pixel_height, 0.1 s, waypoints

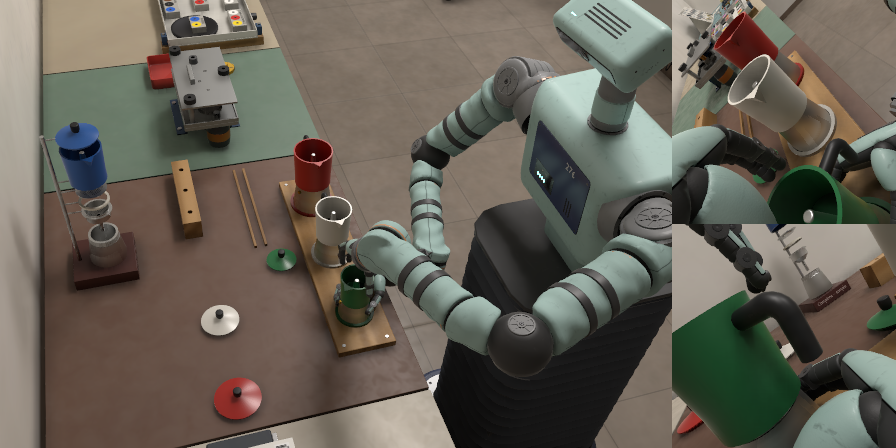R 87 1135 909, -40 18 -90, -91 1 41, 50, tips 14 12 105, 18 74 107, 5 75 105. L 86 1043 911, 0 100 -1, 44 -1 -90, 81, tips 13 8 104, 17 -86 105, 3 -86 106. Base. Camera 1177, 3 70 71, 100 -4 0

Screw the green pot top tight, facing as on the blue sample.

R354305039501500500486t496536488i501482499m499479496 L357277124500501500489t500494501i500507501m500504500 B500500500
